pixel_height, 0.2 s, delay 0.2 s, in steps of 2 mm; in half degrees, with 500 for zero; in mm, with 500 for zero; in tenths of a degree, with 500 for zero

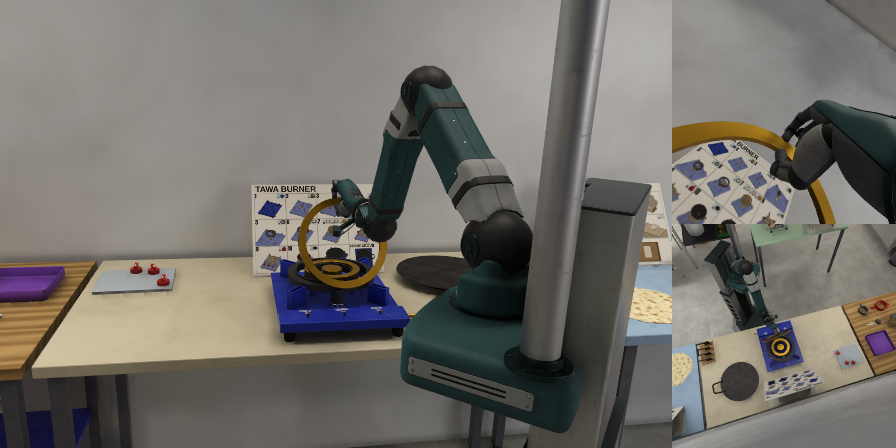R 8 348 1520, -34 46 82, -17 -89 42, 5, tips 16 32 107, 19 60 109, 6 45 62. Base. Camera 1464, 1 26 97, 100 -3 0

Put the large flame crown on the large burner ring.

R328209542472500488495t501520485i503480486m500500500 B500500500
